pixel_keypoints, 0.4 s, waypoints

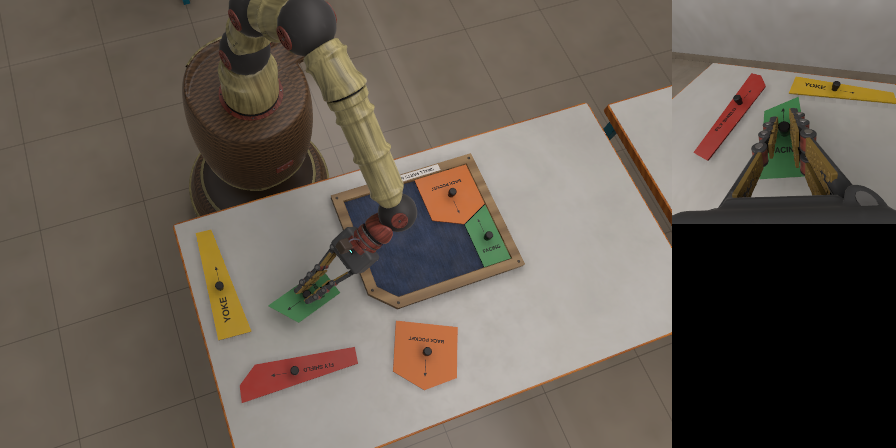R -62 153 1294, -69 64 33, -58 -77 27, 18. Base. Camera 1346, 6 -36 -93

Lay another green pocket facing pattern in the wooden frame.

R533480508511550505503543500 B500500500
